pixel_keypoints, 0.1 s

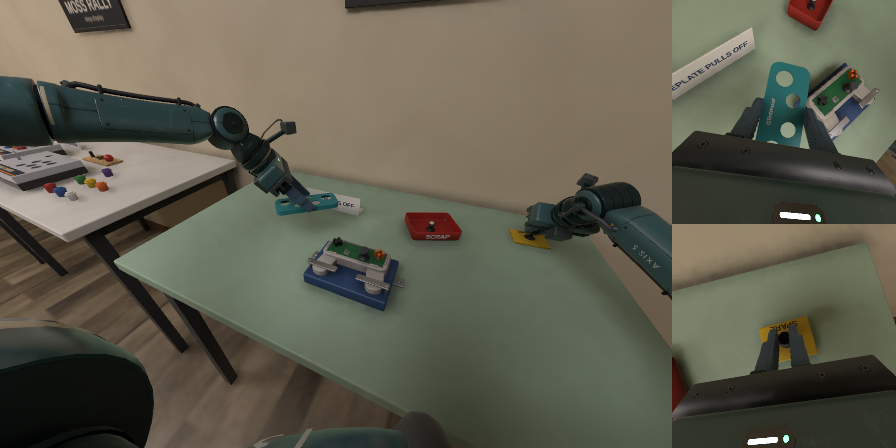R 524 14 589, 25 25 94, 92 23 -31, 15. L -70 -58 523, 61 54 59, 27 56 -78, 56. Base. Head 18 35. Camera 390, 0 -81 -58

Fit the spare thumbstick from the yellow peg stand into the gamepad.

R731481488694500486703503494 L429408500472472508467452493 B500500500
